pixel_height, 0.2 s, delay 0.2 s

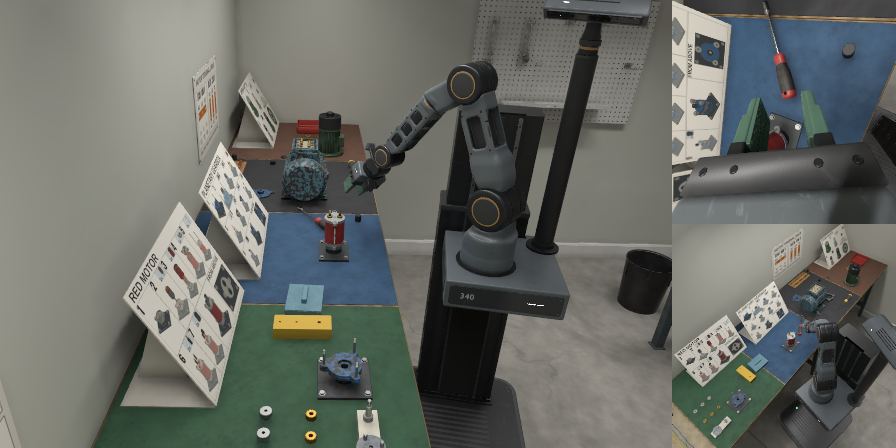R 81 667 1589, -49 74 46, 86 32 40, 38. Base. Camera 840, 2 45 89, 100 -4 0

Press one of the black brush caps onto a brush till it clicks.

R355190150481509483500 B500500500
